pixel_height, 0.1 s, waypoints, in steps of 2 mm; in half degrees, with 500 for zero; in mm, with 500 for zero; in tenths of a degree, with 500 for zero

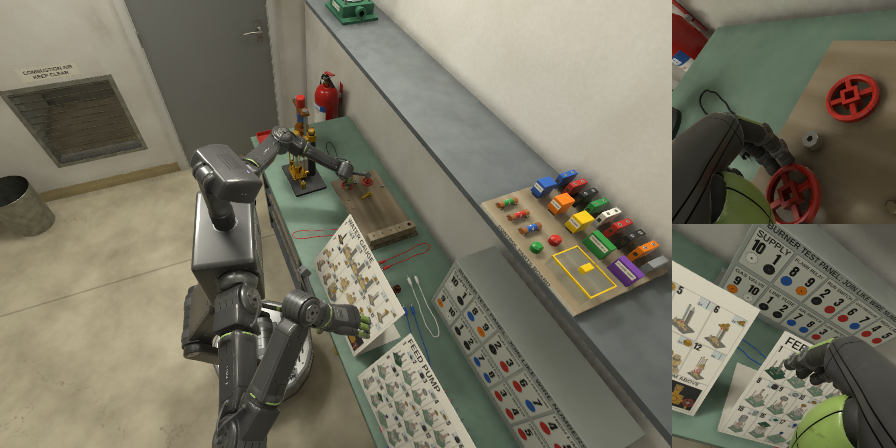R 54 909 344, -1 100 -1, 98 1 19, 96, tips 15 -12 123, 21 106 124, 4 106 125, -13 107 122, -28 104 102. L 108 1249 1184, -2 100 1, -16 1 -99, 48, tips 15 -15 124, 24 -77 125, 6 -78 125, -9 -40 60, -21 -40 54. Base. Camera 2114, 3 80 60, 100 -4 0

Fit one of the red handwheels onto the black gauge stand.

R341326603501501499500t500500500 L347180443500499500486t501483497i499509499m500509498r499499497l500499498 B500500500
